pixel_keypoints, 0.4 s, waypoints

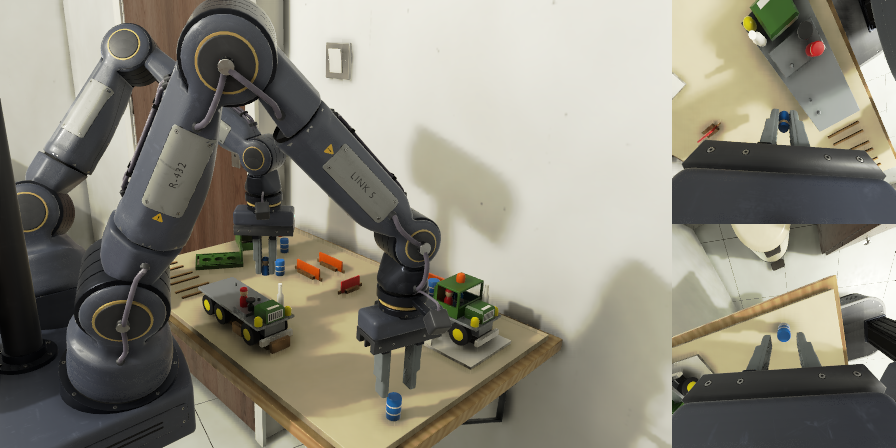R 85 226 761, -2 94 33, -89 13 -44, 36. L -138 84 1047, -2 94 33, -100 -2 -1, 14. Base. Camera 531, 2 -95 -33

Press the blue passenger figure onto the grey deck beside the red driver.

R564623500 L421491437417583439428584438 B500500500
